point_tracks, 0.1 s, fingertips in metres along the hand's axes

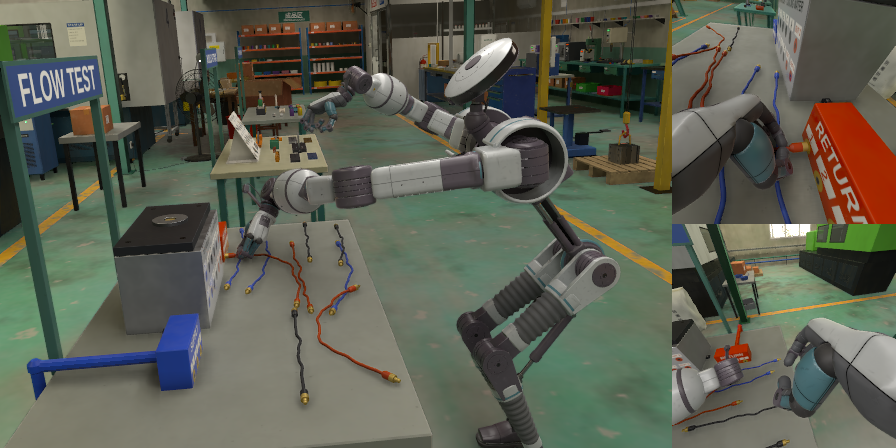R -70 -328 2256, -16 95 -26, -93 -5 37, 10, tips 24 37 133, 26 79 135, 8 54 93. L -317 108 2052, -55 81 21, -20 -37 91, 0, tips 25 -46 134, 28 -65 136, 9 -56 78. Base. Camera 667, -5 -96 -28
0: (321.1, 101.9, 2.288)
1: (319.3, 131.9, 2.251)
2: (311.8, 131.9, 2.262)
3 thumb: (0.024, 0.037, 0.133)
4 index: (0.026, 0.079, 0.135)
5 middle: (0.008, 0.054, 0.093)
10: (257.3, 226.5, 2.026)
11: (238.0, 254.9, 2.061)
12: (238.4, 257.4, 2.043)
13 thumb: (0.025, -0.046, 0.134)
14 index: (0.028, -0.065, 0.136)
15 middle: (0.009, -0.056, 0.078)
base: (0.000, 0.000, 0.000)

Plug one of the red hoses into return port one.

0: (320.9, 102.0, 2.288)
1: (319.1, 132.0, 2.251)
2: (311.6, 132.0, 2.262)
3 thumb: (0.024, 0.036, 0.133)
4 index: (0.026, 0.079, 0.136)
5 middle: (0.008, 0.055, 0.094)
10: (257.6, 227.7, 2.027)
11: (238.4, 256.0, 2.062)
12: (238.8, 258.6, 2.044)
13 thumb: (0.027, -0.063, 0.124)
14 index: (0.031, -0.049, 0.125)
